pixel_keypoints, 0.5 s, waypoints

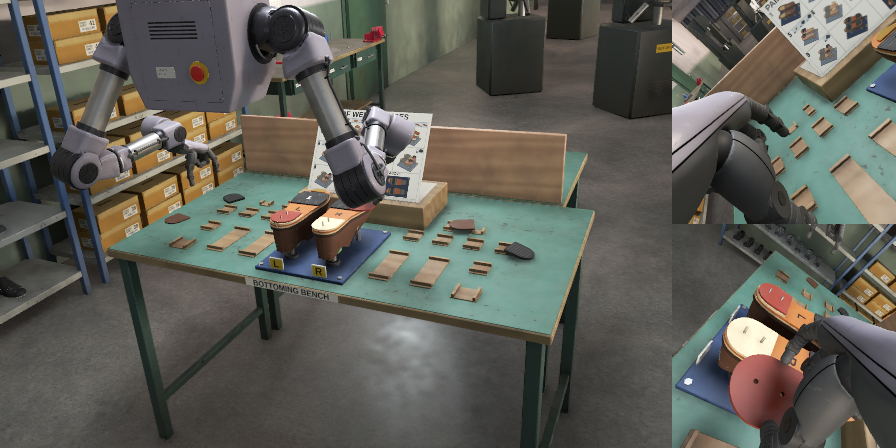R 75 -63 1737, 6 93 37, -84 -15 52, 41, tips 15 9 117, 24 85 117, 5 45 63, -12 43 55, -28 40 51. L -409 -152 1964, 13 84 53, -56 50 -66, 57, tips 15 3 124, 25 -95 125, 5 -43 74, -11 -40 66, -27 -38 60. Base. Camera 837, -7 -91 -40

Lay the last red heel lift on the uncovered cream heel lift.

R524401500534466502519463498t502512498i499487498m500500500r500499501l500500500 L358372500360433501375418498t500500500i500499500m500500500r500500500l500499500 B485590475
